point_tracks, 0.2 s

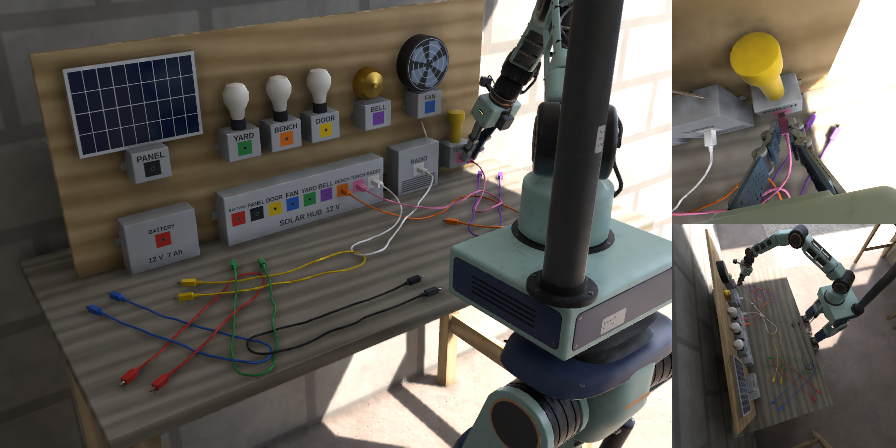R 344 -182 1772, -25 62 75, 83 -25 49, 15. Base. Camera 684, -3 -90 -43
0: (489.2, 117.5, 1.682)
1: (464.4, 153.1, 1.763)
2: (474.5, 150.3, 1.780)
base: (0.000, 0.000, 0.000)

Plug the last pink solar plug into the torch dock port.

0: (486.3, 116.5, 1.689)
1: (464.0, 151.4, 1.774)
2: (469.8, 149.9, 1.784)
